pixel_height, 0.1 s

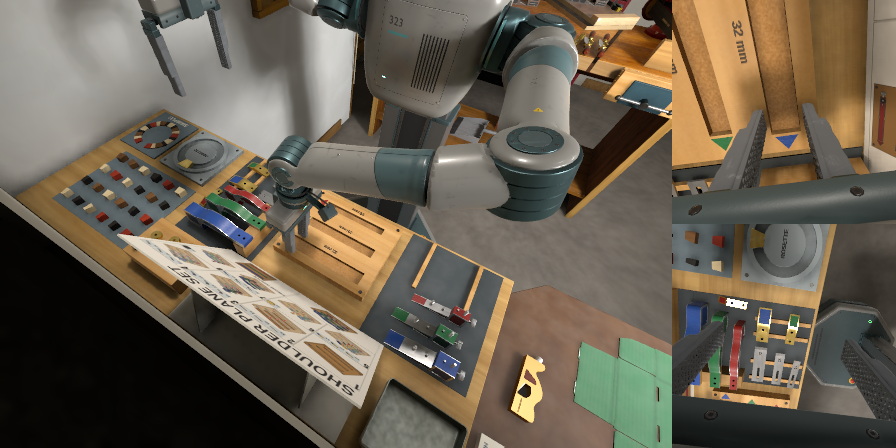R -283 362 660, 0 100 0, 53 0 85, 128. L -75 612 389, -6 100 4, -53 0 -85, 40. Base. Camera 649, 3 81 58, 100 -3 0

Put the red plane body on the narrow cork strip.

R202074288 L297238042500500500506 B500500500
